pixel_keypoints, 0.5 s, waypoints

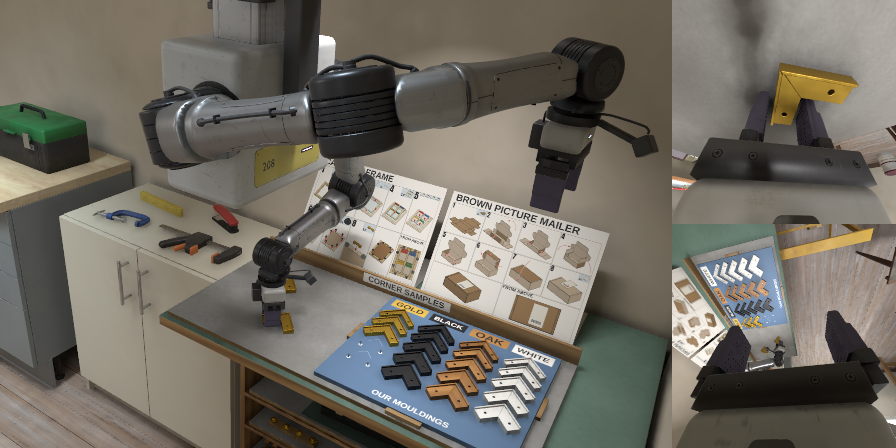R 316 -49 881, -7 90 43, -53 33 -78, 94. L -162 231 1525, -7 90 43, 23 44 -87, 36. Base. Camera 902, 7 -90 -43

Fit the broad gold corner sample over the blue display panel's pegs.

R736327500 L436574500435640510434633490 B500500500
